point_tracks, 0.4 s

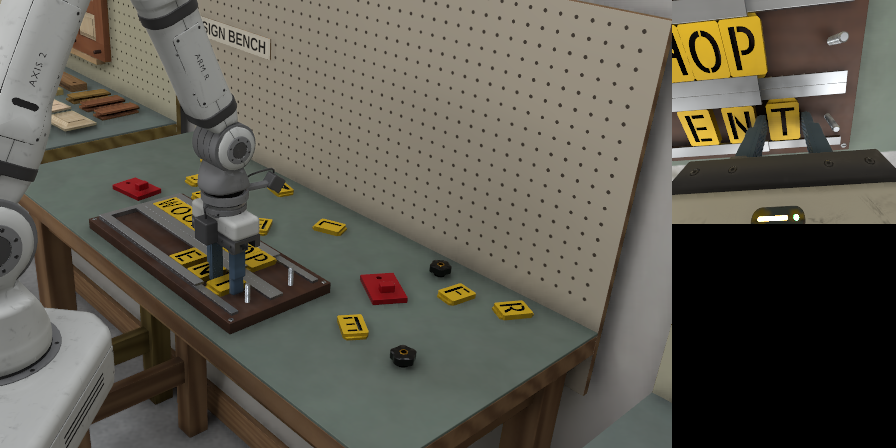R -169 84 1223, -5 89 44, 67 36 -65, 43. Base. Camera 651, 6 -90 -43
0: (224.1, 207.5, 1.169)
1: (213.6, 269.7, 1.243)
2: (237.3, 286.1, 1.203)
base: (0.000, 0.000, 0.000)

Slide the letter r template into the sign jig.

0: (208.3, 198.3, 1.196)
1: (198.8, 259.8, 1.270)
2: (221.5, 275.5, 1.229)
